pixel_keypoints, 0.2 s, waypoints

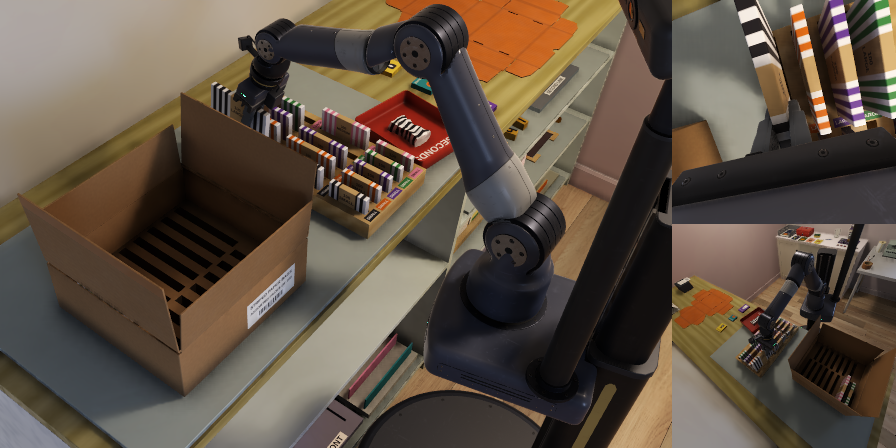R -180 -224 1610, -32 52 79, 59 -55 60, 14. Base. Camera 1121, 6 -71 -70

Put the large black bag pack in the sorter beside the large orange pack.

R428291507410352508418342506 B500500500
